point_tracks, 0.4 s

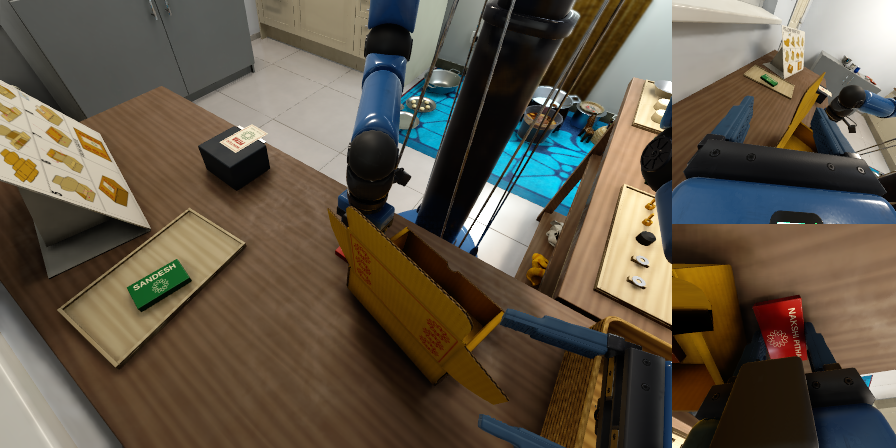R 51 37 652, -2 63 78, -76 -52 40, 55. L 149 128 276, -87 -24 43, 41 -83 37, 80. Base. Camera 1308, 2 -63 -78
0: (365.2, 201.3, 0.558)
1: (374.5, 251.0, 0.637)
2: (345.7, 231.4, 0.667)
10: (692.6, 443.9, 0.225)
11: (517.3, 315.7, 0.294)
12: (493.0, 432.2, 0.257)
base: (0.000, 0.000, 0.000)

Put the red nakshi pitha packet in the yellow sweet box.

0: (365.8, 197.1, 0.549)
1: (374.5, 247.7, 0.629)
2: (346.4, 228.7, 0.657)
10: (692.6, 444.0, 0.225)
11: (517.3, 315.8, 0.294)
12: (493.0, 432.3, 0.257)
